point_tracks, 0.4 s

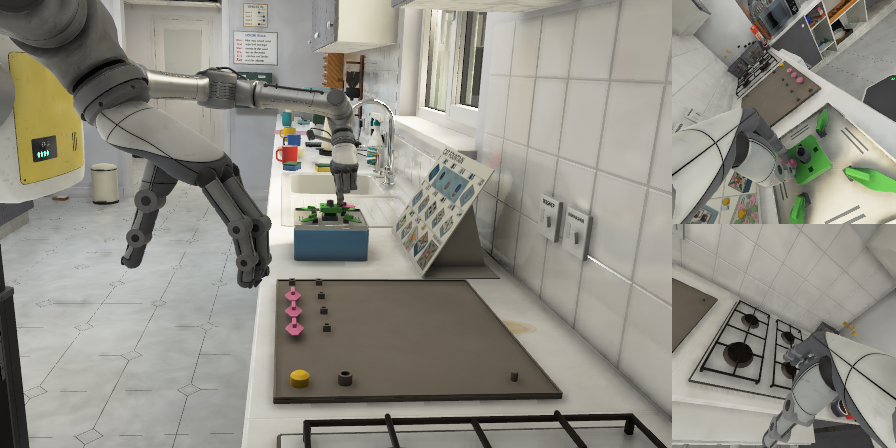R -131 33 555, -3 97 25, 97 9 -23, 104, tips 9 -10 133, 25 112 135, 6 113 135, -11 113 131. L 13 -65 1578, 2 97 26, -11 -26 96, 0, tips 17 -39 135, 17 -61 136, 7 -49 68, -11 -47 60. Base. Camera 479, 3 -97 -25
0: (189.9, 128.5, 0.524)
1: (134.7, 251.4, 0.569)
2: (256.1, 265.5, 0.540)
3: (0.009, -0.010, 0.133)
4: (0.025, 0.112, 0.135)
5: (0.006, 0.113, 0.135)
6: (-0.011, 0.113, 0.131)
10: (339.2, 153.5, 1.547)
11: (339.5, 197.7, 1.588)
12: (340.4, 199.4, 1.569)
13: (0.017, -0.039, 0.135)
14: (0.017, -0.061, 0.136)
15: (0.007, -0.049, 0.068)
16: (-0.011, -0.047, 0.060)
base: (0.000, 0.000, 0.000)

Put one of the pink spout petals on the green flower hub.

0: (189.7, 128.3, 0.524)
1: (134.7, 251.2, 0.569)
2: (256.0, 265.3, 0.540)
5: (0.007, 0.113, 0.135)
10: (339.3, 153.6, 1.547)
11: (339.2, 197.4, 1.593)
12: (340.7, 200.0, 1.563)
13: (0.015, -0.030, 0.133)
14: (0.016, -0.072, 0.135)
15: (0.007, -0.049, 0.070)
16: (-0.011, -0.045, 0.065)
